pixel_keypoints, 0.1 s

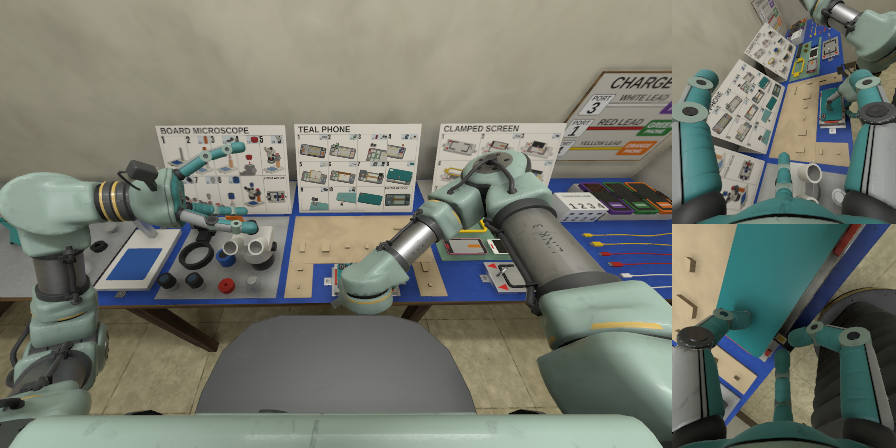R 46 184 598, -2 34 94, 1 94 -34, 36, tips 0 -48 145, 14 6 132, -14 6 132. L -168 -50 401, 90 -10 43, 38 68 -63, 142, tips 0 82 147, 71 -41 147, -71 -41 147. Base. Head 0 49. Camera 600, 0 -66 -75

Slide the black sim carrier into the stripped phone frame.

R521596501516587498517615503t500496500i497500498m504500498 L323463499412503500401421499 B500500500 E499499
